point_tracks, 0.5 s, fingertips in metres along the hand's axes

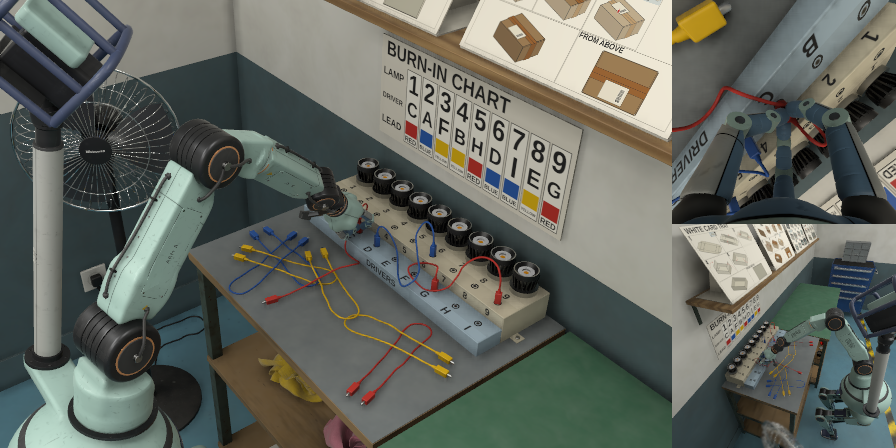R 51 5 1907, 34 31 89, 46 -88 14, 3, tips 0 -2 142, 12 4 145, -12 7 145. Base. Camera 1161, 0 -82 -57
0: (339.5, 208.6, 1.800)
1: (354.0, 229.1, 1.905)
2: (358.3, 220.9, 1.908)
3 thumb: (0.000, -0.002, 0.142)
4 index: (0.012, 0.004, 0.145)
5 middle: (-0.012, 0.007, 0.145)
base: (0.000, 0.000, 0.000)

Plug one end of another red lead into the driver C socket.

0: (339.5, 208.4, 1.801)
1: (353.2, 230.5, 1.906)
2: (359.0, 219.4, 1.910)
3 thumb: (0.000, -0.016, 0.147)
4 index: (0.013, 0.008, 0.146)
5 middle: (-0.013, 0.008, 0.146)
